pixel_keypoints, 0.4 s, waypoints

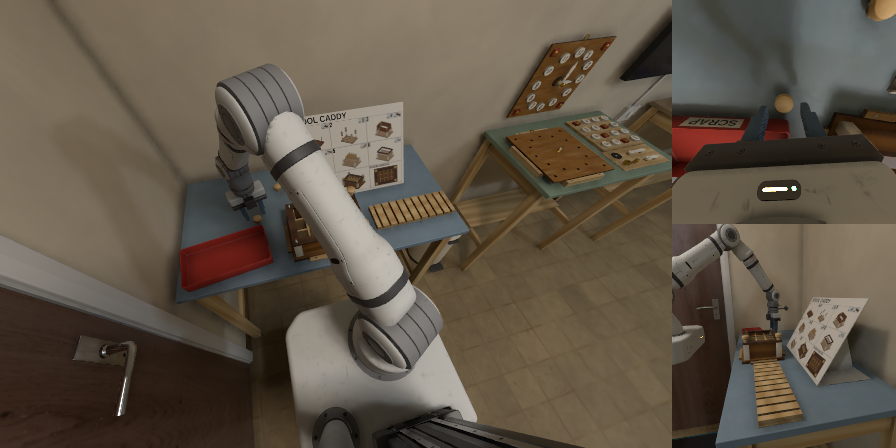R -282 -36 853, 0 57 82, 87 -41 28, 46. Base. Camera 738, 0 -56 -83

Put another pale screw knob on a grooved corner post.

R411458533413497531430485530 B500500500
